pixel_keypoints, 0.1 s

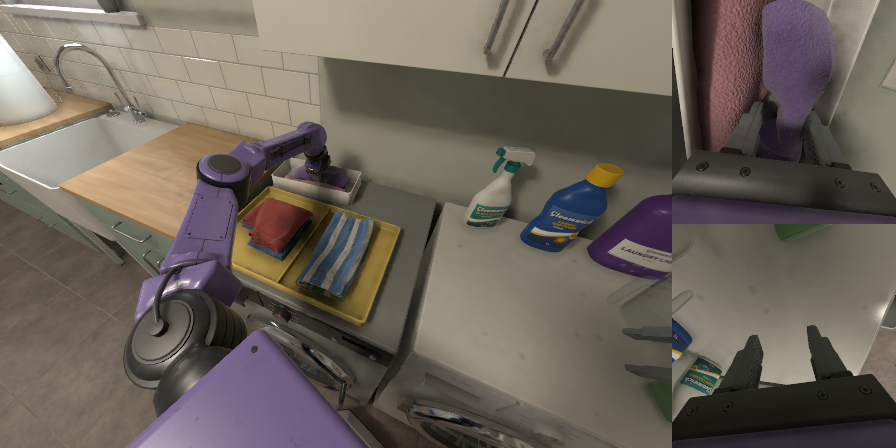R 549 233 438, -17 37 91, -41 82 -40, 54. L -59 -186 911, 8 36 93, 30 -90 32, 49. Base. Head 42 46. Camera 574, 0 -69 -72

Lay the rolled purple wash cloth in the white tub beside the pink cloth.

R888705500 L478389483486409485480432484 B500500500 E499500
